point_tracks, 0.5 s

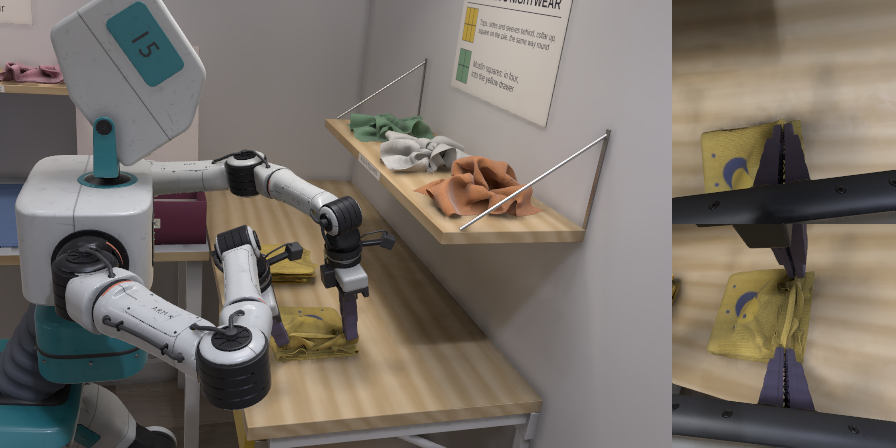R -105 215 1249, 22 69 69, 26 64 -72, 3. L 28 212 1294, 7 88 48, 30 44 -85, 3. Base. Camera 1504, 9 -93 -36
0: (261.6, 297.5, 1.166)
1: (278.8, 331.2, 1.257)
2: (281.2, 340.4, 1.241)
10: (345.1, 279.7, 1.237)
11: (351.1, 333.8, 1.284)
12: (347.3, 327.0, 1.304)
base: (0.000, 0.000, 0.000)

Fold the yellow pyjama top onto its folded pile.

0: (261.3, 299.2, 1.171)
1: (277.1, 332.0, 1.265)
2: (281.2, 346.8, 1.237)
10: (345.2, 281.7, 1.242)
11: (352.8, 338.7, 1.279)
12: (346.7, 328.0, 1.312)
